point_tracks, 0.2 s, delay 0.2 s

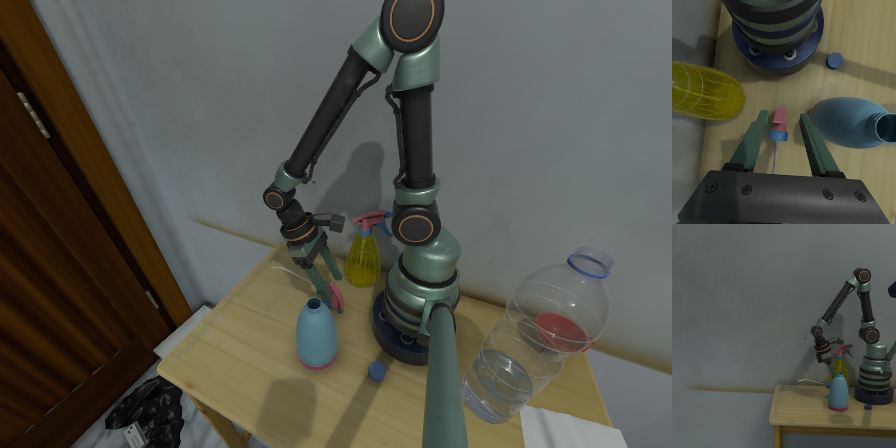R -8 133 554, 39 80 45, -37 59 -72, 46. Camera 524, 0 -82 -57
0: (307.1, 241.9, 0.500)
1: (336.9, 272.8, 0.578)
2: (325.4, 295.8, 0.531)

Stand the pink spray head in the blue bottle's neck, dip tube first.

0: (312.3, 250.3, 0.515)
1: (340.5, 279.7, 0.593)
2: (329.7, 302.5, 0.545)
